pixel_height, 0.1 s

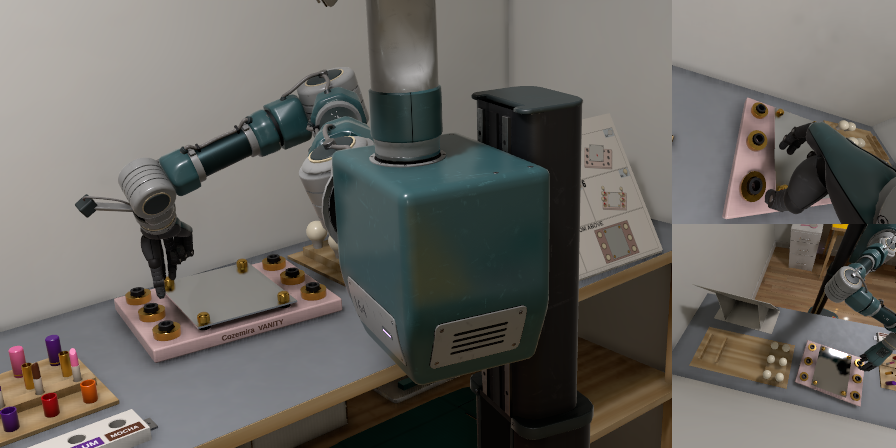R -332 557 1388, 0 100 0, -4 0 100, 60, tips 15 9 125, 24 84 126, 6 84 125, -10 40 66, -21 39 60. Base. Camera 677, -2 32 95, 100 7 0

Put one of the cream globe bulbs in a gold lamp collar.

R164291099500500500501t500500500i500500500m500500500r500500500l501500499 B500500500
